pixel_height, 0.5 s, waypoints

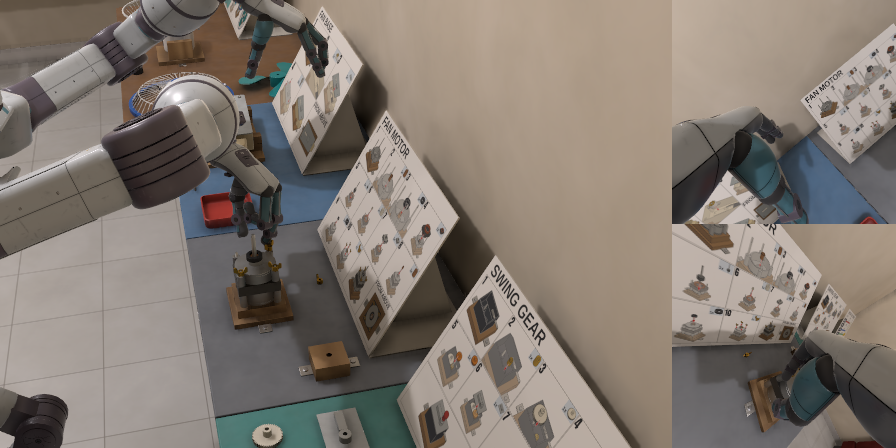R -172 881 1360, -8 98 -20, 80 -5 -59, 19, tips 21 30 153, 23 86 155, 9 54 93. L -118 683 1669, 0 100 0, -100 0 -5, 119, tips 22 14 152, 30 -130 154, 6 -130 154. Camera 1004, -1 54 84, 100 2 0

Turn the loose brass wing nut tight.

R265233122500500498501t500501500i500501500m500500500 L285068321
